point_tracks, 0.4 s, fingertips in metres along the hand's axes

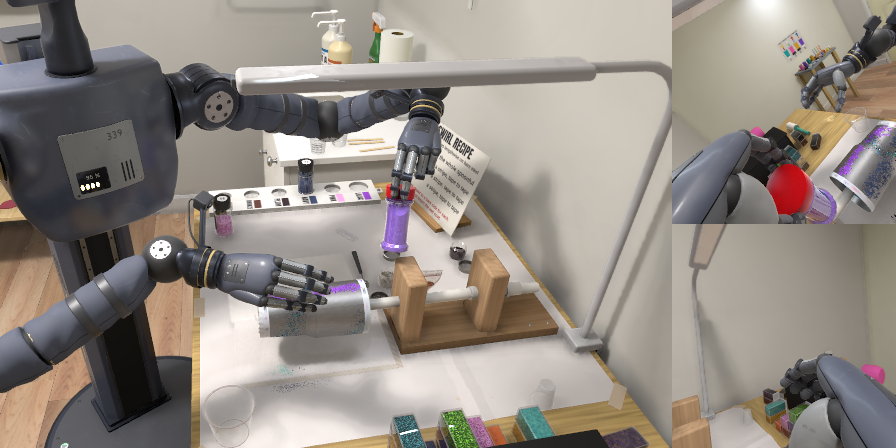R -43 90 883, 79 29 54, 58 -6 -81, 72, tips 15 4 124, 22 90 125, 4 90 125, -13 90 122, -27 90 109. L 120 -63 1032, -15 96 24, 19 -21 96, 45, tips 15 -16 124, 24 -77 125, 6 -76 125, -10 -43 56, -22 -41 51. Base. Camera 811, 3 -83 -56
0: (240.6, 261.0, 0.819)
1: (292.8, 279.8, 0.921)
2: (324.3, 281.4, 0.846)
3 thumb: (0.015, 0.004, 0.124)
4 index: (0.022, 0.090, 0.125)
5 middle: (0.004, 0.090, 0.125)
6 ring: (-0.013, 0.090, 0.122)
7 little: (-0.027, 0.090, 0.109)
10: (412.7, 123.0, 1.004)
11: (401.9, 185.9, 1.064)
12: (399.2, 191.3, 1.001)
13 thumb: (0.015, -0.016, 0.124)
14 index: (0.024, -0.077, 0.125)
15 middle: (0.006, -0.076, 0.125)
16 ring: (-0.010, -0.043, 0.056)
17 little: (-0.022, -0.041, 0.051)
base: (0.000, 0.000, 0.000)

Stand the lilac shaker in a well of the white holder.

0: (241.0, 260.1, 0.820)
1: (293.0, 279.0, 0.922)
2: (324.6, 280.5, 0.847)
3 thumb: (0.015, 0.003, 0.124)
5 middle: (0.004, 0.091, 0.125)
6 ring: (-0.013, 0.091, 0.122)
7 little: (-0.027, 0.092, 0.108)
10: (412.5, 122.4, 1.005)
11: (401.4, 185.9, 1.058)
12: (399.4, 189.9, 1.009)
13 thumb: (0.018, -0.052, 0.113)
14 index: (0.022, -0.058, 0.121)
15 middle: (0.006, -0.059, 0.120)
16 ring: (-0.010, -0.043, 0.055)
17 little: (-0.021, -0.041, 0.052)
base: (-0.021, -0.001, 0.139)
